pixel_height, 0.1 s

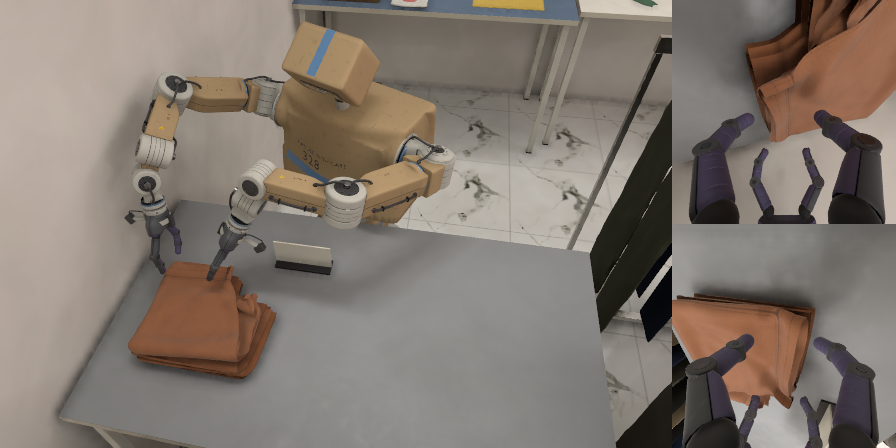R -481 1069 858, 4 96 -29, 18 28 94, 70, tips 0 -44 146, 0 43 147. L -351 1069 831, -49 86 -15, -18 -27 -95, 71, tips 0 44 146, 0 -43 146. Base. Camera 1177, -3 74 67, 100 4 0

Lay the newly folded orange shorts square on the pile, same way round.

R165251141495501502499t500500500i500500500 L217259138496498494501i500500500 B500500500
